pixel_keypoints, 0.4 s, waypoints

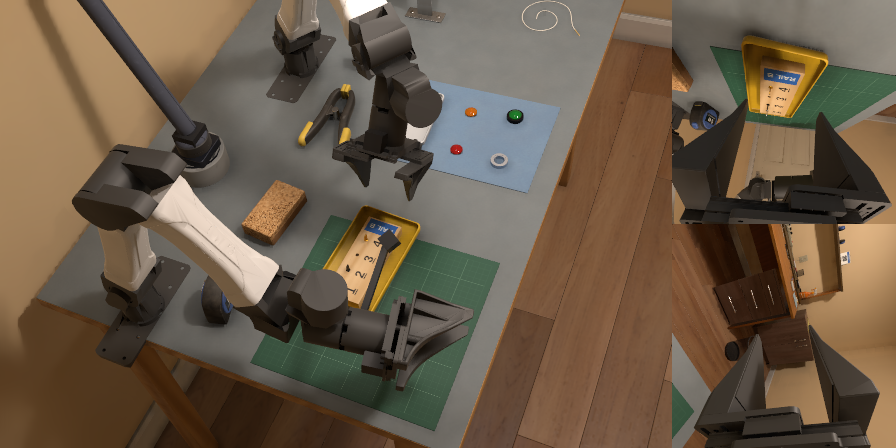R 162 125 1018, 97 19 -14, -3 -51 -86, 52. L 85 -59 1257, -12 90 42, 87 30 -38, 75. Camera 1071, -13 -59 -80

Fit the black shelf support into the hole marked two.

R534614500621659500627626500 L563326498579446499525420499
